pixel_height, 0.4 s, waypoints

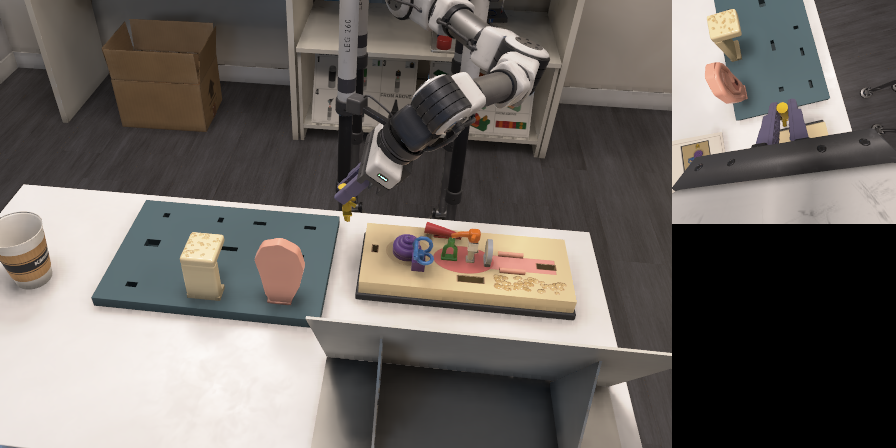R 15 639 819, -58 80 16, 17 -7 98, 13. Base. Camera 813, 0 65 76, 100 0 0

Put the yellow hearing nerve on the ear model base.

R374213121500524499488 B500500500
